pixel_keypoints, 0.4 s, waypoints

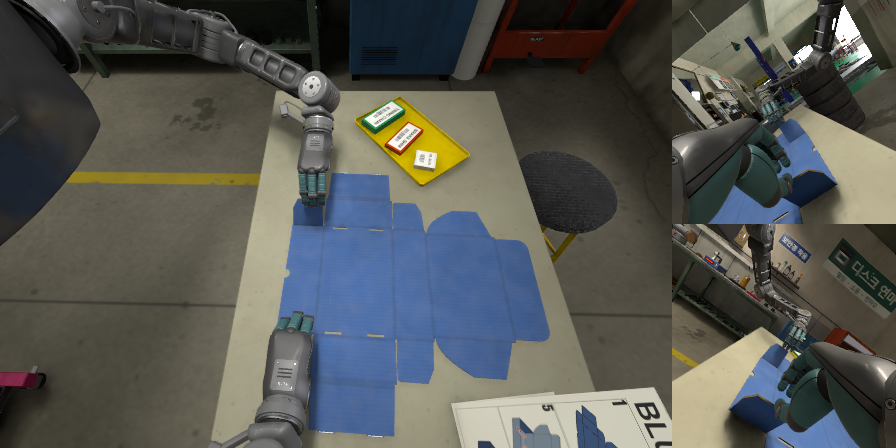R -76 204 556, 6 8 100, 5 -100 8, 13, tips 16 41 120, 21 69 126, 4 69 125, -12 70 122. L -57 -62 710, 0 82 58, 6 -58 81, 12, tips 16 -43 119, 21 -69 126, 4 -69 125, -12 -70 122. Base. Camera 667, -2 -50 -87

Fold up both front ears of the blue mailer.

R439691504454676503456638504t499486505i500499500m500500500r500500500 L468386482473457488470471475t499514505i500501500m500501500r500500500 B500500500
